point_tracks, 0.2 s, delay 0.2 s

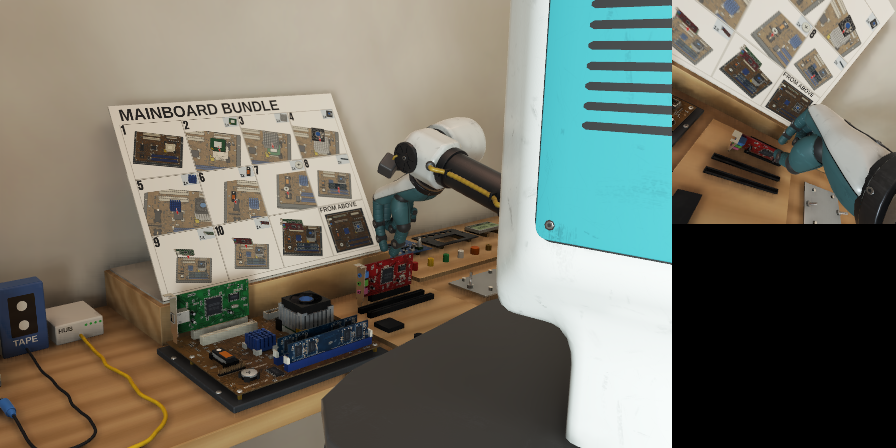R 87 37 1173, -7 94 35, -54 -33 78, 2, tips 15 35 124, 16 59 125, 7 44 74, -10 40 66, -22 39 60. Base. Camera 432, 1 -97 -26
0: (395.5, 174.9, 1.132)
1: (392.2, 247.8, 1.165)
2: (384.2, 243.1, 1.182)
3: (0.015, 0.035, 0.124)
4: (0.016, 0.059, 0.125)
5: (0.007, 0.044, 0.074)
6: (-0.010, 0.040, 0.066)
7: (-0.022, 0.039, 0.060)
base: (0.000, 0.000, 0.000)

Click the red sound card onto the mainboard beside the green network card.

0: (395.8, 187.7, 1.138)
1: (392.0, 259.9, 1.171)
2: (383.8, 254.9, 1.188)
4: (0.015, 0.060, 0.125)
5: (0.006, 0.044, 0.074)
